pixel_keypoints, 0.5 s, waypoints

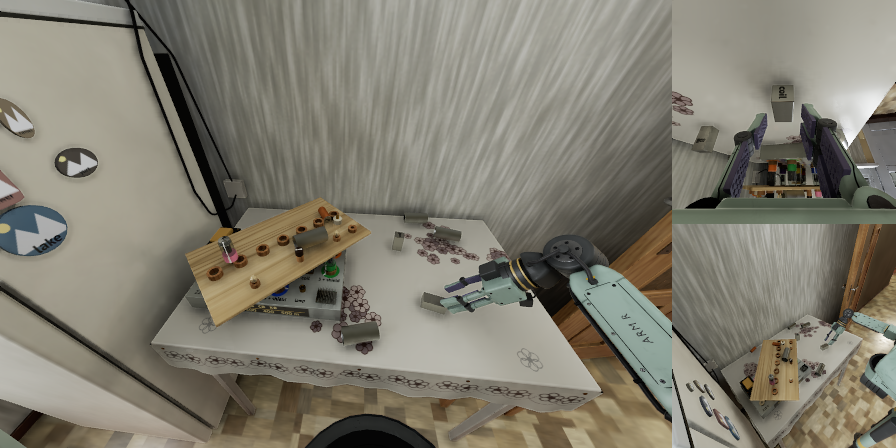R 297 183 571, -55 50 67, -37 58 -73, 43. Base. Head 20 38. Camera 564, 0 -79 -62

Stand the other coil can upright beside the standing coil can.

R656596552610602541610632544 B500500500
